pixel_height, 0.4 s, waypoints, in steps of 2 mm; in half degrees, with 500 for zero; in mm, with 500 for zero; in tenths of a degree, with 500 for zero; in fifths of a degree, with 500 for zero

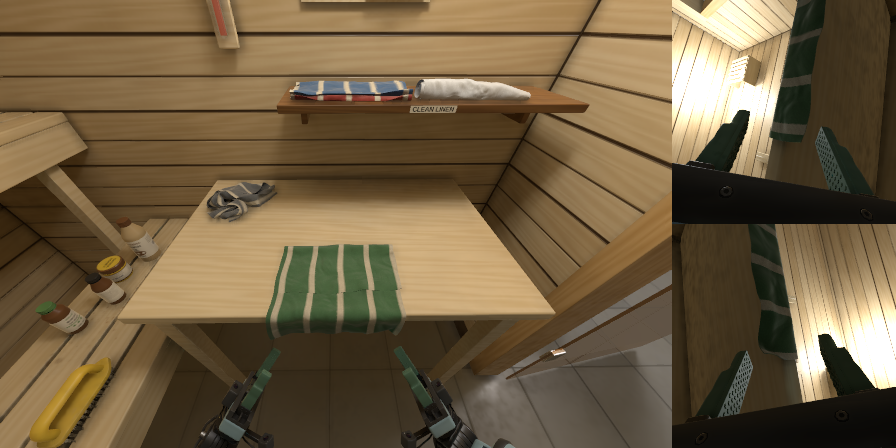R 149 550 159, -55 -63 55, -2 -64 -76, 65. L -143 548 155, 54 -64 55, -1 65 76, 65. Base. Head 0 42. Camera 1263, 0 67 74, 100 0 0

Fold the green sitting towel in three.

R396344358 L274348359 E499500
